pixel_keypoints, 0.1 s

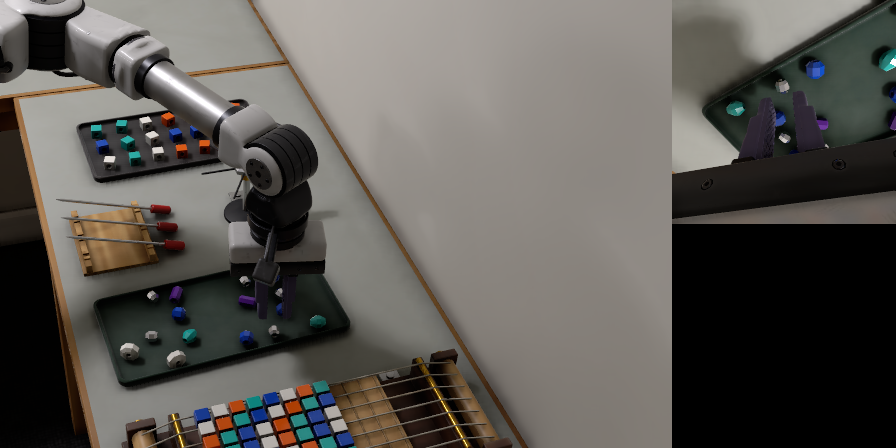R -76 102 1256, -7 77 63, -99 2 -13, 19. Base. Camera 930, 7 -77 -64

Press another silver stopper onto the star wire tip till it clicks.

R441517500453627500423628500 B500500500
